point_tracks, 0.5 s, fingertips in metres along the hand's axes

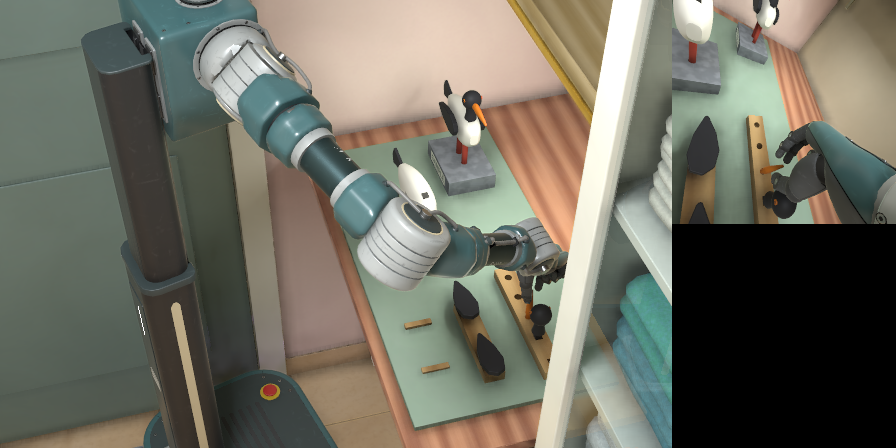R 339 114 1850, 5 75 66, 42 -61 67, 20, tips 15 29 124, 24 64 125, 6 64 125, -10 40 66, -21 39 59. Base. Camera 2290, -3 -71 -70
0: (535.5, 237.4, 1.771)
1: (526.6, 296.3, 1.836)
2: (533.4, 281.2, 1.863)
3 thumb: (0.015, 0.029, 0.124)
4 index: (0.024, 0.064, 0.125)
5 middle: (0.006, 0.064, 0.125)
6 ring: (-0.010, 0.040, 0.066)
7 little: (-0.021, 0.039, 0.059)
base: (0.000, 0.000, 0.000)

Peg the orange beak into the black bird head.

0: (533.9, 256.1, 1.799)
1: (525.4, 313.4, 1.865)
2: (532.1, 298.4, 1.891)
4 index: (0.024, 0.064, 0.126)
6 ring: (-0.010, 0.040, 0.067)
7 little: (-0.022, 0.039, 0.059)
